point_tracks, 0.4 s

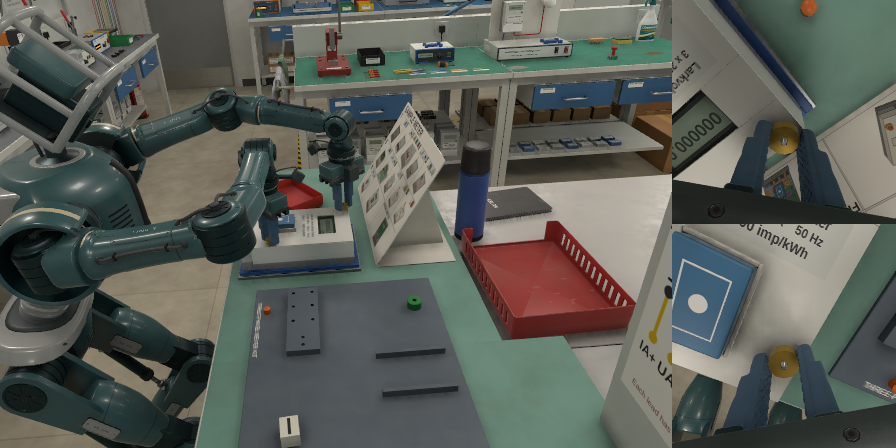R -152 30 1179, 5 86 51, 67 35 -66, 23. L 19 -53 1306, 5 86 51, 75 -37 56, 23. Base. Camera 710, -5 -86 -51
0: (263.0, 189.6, 1.118)
1: (263.7, 232.6, 1.193)
2: (274.7, 239.5, 1.165)
10: (340.6, 158.9, 1.245)
11: (348.7, 199.5, 1.318)
12: (336.2, 205.3, 1.293)
base: (0.000, 0.000, 0.000)

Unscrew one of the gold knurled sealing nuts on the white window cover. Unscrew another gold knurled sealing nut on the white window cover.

0: (262.9, 189.1, 1.118)
1: (260.5, 231.7, 1.195)
2: (277.6, 239.8, 1.161)
10: (340.9, 158.3, 1.245)
11: (350.1, 197.5, 1.324)
12: (335.3, 206.2, 1.288)
